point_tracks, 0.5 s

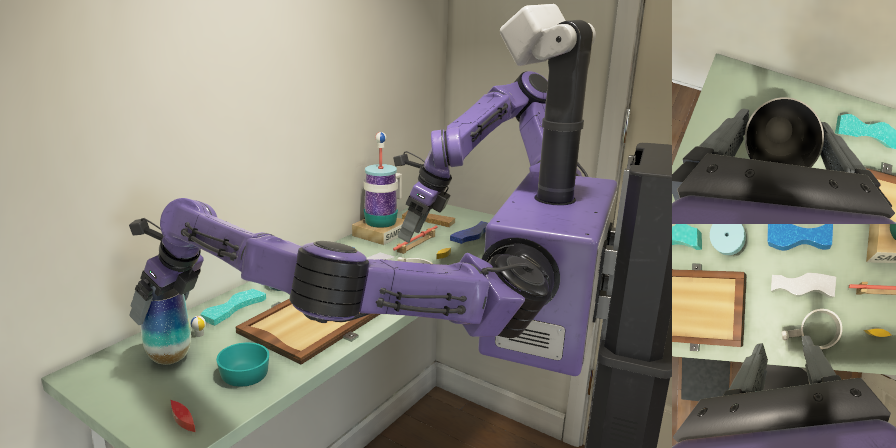R 165 14 1394, -31 81 49, 46 -33 83, 50. L -325 147 1166, -40 71 58, 57 -31 77, 94. Base. Camera 659, -3 -93 -36
0: (430.1, 183.6, 1.335)
1: (403.7, 234.9, 1.366)
2: (415.1, 224.2, 1.423)
10: (175.4, 258.5, 1.096)
11: (182.4, 290.6, 1.209)
12: (134.3, 315.6, 1.122)
base: (0.000, 0.000, 0.000)

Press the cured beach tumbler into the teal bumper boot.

0: (430.1, 183.6, 1.335)
1: (403.8, 234.9, 1.365)
2: (415.1, 224.2, 1.423)
10: (174.8, 261.2, 1.099)
11: (173.8, 297.0, 1.197)
12: (142.7, 313.2, 1.140)
